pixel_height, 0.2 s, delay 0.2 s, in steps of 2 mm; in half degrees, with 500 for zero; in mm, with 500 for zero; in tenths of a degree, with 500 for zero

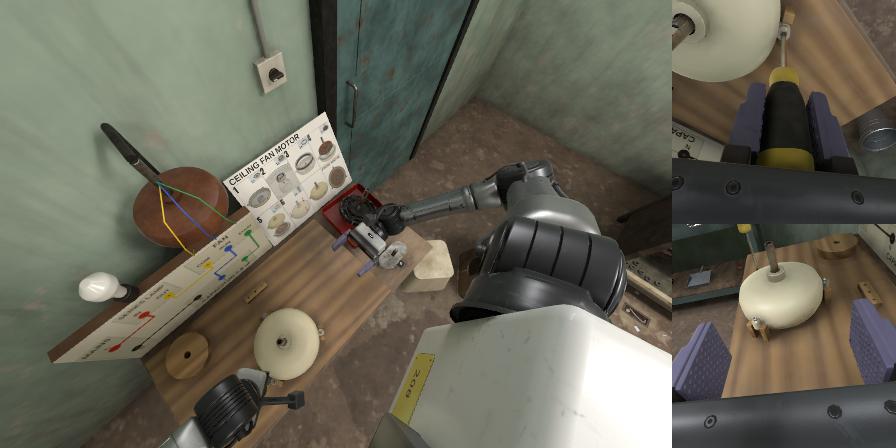R 35 673 216, -73 9 -68, -68 0 73, 92. L -173 657 -93, 0 100 0, -19 0 -98, 29. Base. Camera 1674, 0 90 44, 100 0 0

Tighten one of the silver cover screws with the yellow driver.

R348258501 L258389507500611500471 B500500500
